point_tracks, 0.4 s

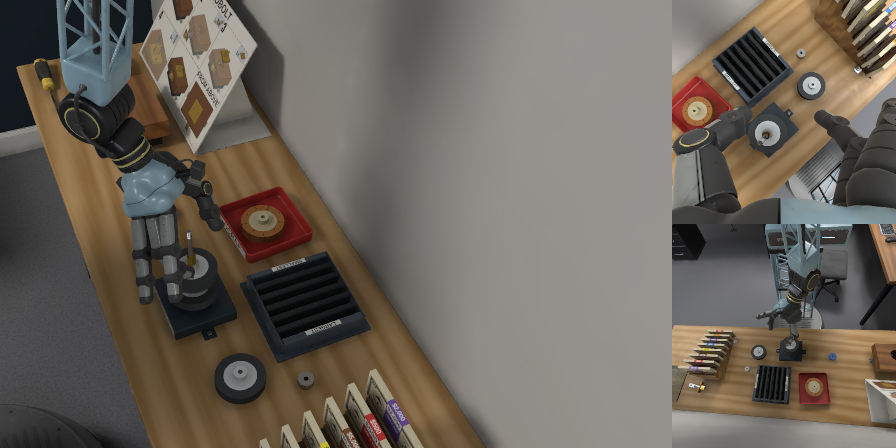R -224 32 1190, 42 72 55, -31 68 -66, 86, tips 0 -56 175, 30 124 158, 0 53 178, -30 123 158. Camera 1944, 9 -67 -74
0: (157.5, 188.0, 1.124)
1: (211.6, 220.8, 1.225)
2: (183.9, 266.0, 1.155)
3: (0.000, -0.056, 0.175)
4: (0.030, 0.124, 0.158)
5: (0.000, 0.053, 0.178)
6: (-0.030, 0.123, 0.158)

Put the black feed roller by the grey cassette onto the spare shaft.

0: (172.4, 233.2, 1.113)
1: (225.4, 251.6, 1.230)
2: (201.3, 315.1, 1.139)
3: (0.000, -0.070, 0.176)
4: (0.030, 0.125, 0.157)
5: (0.000, 0.067, 0.178)
6: (-0.030, 0.125, 0.156)
